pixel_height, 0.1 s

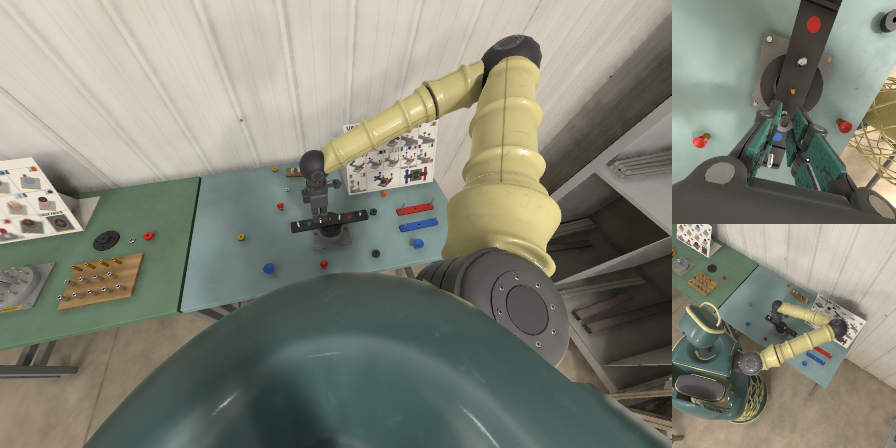R -61 664 478, -1 100 0, 21 0 -98, 18. Base. Head -33 57. Camera 803, 0 84 55, 100 0 0

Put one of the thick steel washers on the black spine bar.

R319214135500500499482 B500500500 E500500
